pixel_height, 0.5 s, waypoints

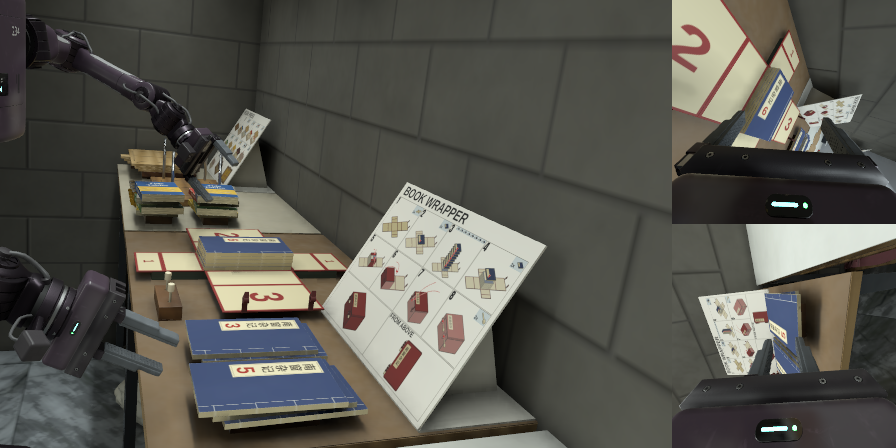R -178 359 710, 86 43 28, -41 90 -13, 32. L -245 278 1453, 71 57 -41, 50 -82 -29, 110. Base. Camera 457, 3 24 97, 99 -11 0

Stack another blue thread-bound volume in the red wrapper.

R178381055500500499500 L219179180 B500500500
